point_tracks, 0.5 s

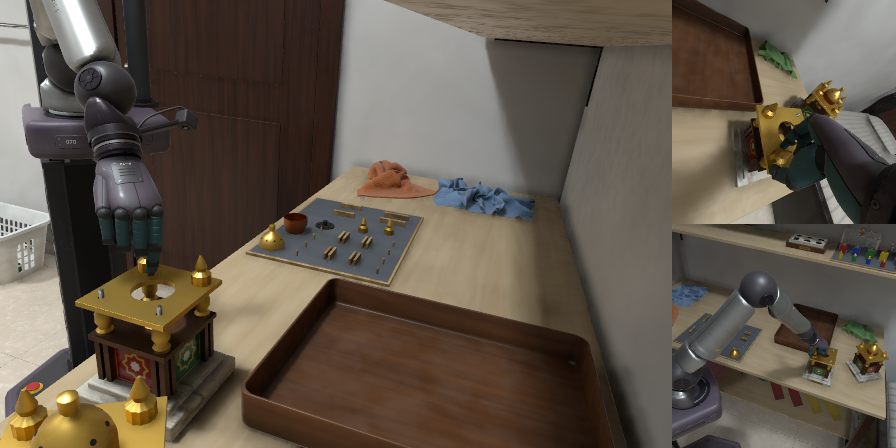R -256 47 651, -8 93 37, 53 35 -77, 16, tips 17 26 125, 15 68 126, 6 45 70, -10 40 63, -22 40 56. Camera 472, 8 -93 -37
0: (139.4, 172.4, 0.607)
1: (143.0, 252.5, 0.665)
2: (149.0, 263.3, 0.637)
3: (0.017, 0.026, 0.125)
4: (0.015, 0.068, 0.126)
5: (0.006, 0.045, 0.070)
6: (-0.010, 0.040, 0.063)
7: (-0.022, 0.040, 0.056)

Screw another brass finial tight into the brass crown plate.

0: (140.2, 172.3, 0.608)
1: (144.2, 253.5, 0.663)
2: (149.0, 262.1, 0.641)
3: (0.015, 0.031, 0.125)
4: (0.015, 0.066, 0.126)
5: (0.007, 0.044, 0.074)
6: (-0.010, 0.040, 0.066)
7: (-0.021, 0.039, 0.060)
